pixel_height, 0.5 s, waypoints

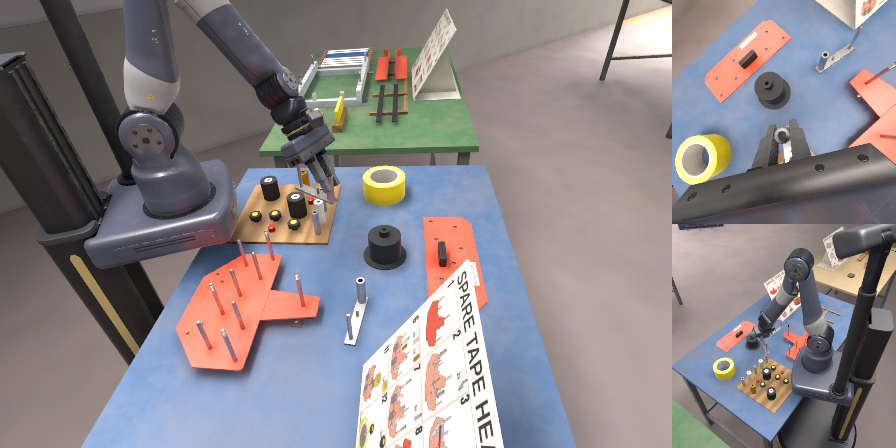R -56 455 740, 40 87 -28, -57 0 -82, 18. Base. Camera 625, -6 61 79, 100 9 0

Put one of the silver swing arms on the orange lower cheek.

R329182171500500500482 B402492490
